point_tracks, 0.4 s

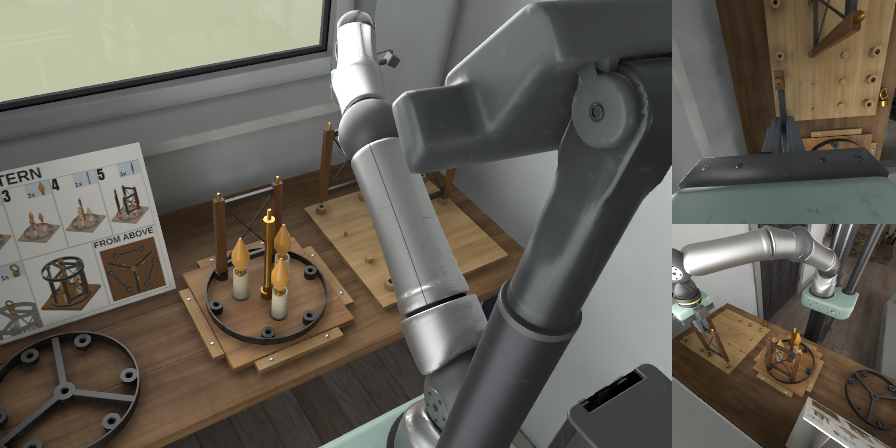R 35 -207 1317, -1 71 70, 52 60 -60, 8. Camera 1719, 10 -74 -67
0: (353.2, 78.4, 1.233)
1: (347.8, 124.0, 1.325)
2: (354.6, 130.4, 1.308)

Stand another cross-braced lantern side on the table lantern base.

0: (341.7, 60.1, 1.142)
1: (337.6, 111.2, 1.233)
2: (342.9, 116.1, 1.221)
